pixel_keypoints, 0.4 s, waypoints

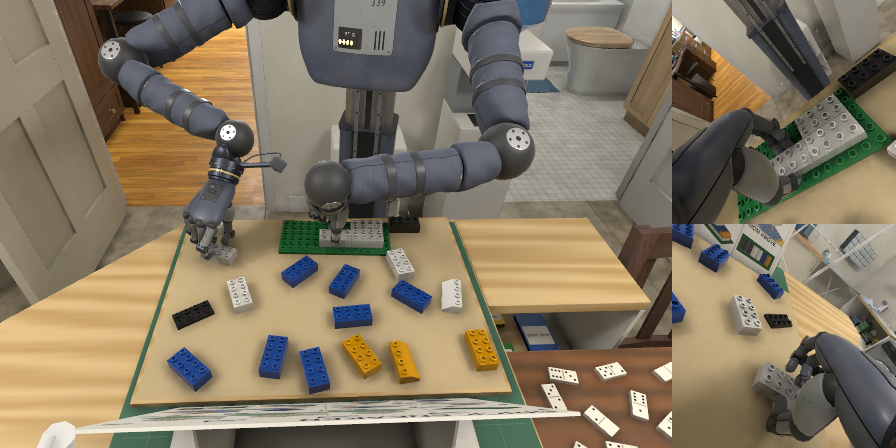R -229 54 845, -8 87 49, -31 44 -84, 19, tips 17 23 106, 17 71 108, 6 43 75, -10 40 66, -21 39 60. L -2 21 873, -2 76 65, 0 65 -76, 25, tips 16 -25 124, 25 -65 124, 8 -66 124, -10 -43 56, -22 -42 51. Base. Camera 618, 2 -76 -65

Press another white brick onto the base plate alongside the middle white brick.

R377458499387533502375550496t500501500i500500500m500500500r500500500l500501500 L499445504498524511498510498t503462483i497518494m497518492r500500499l501501501 B500500500
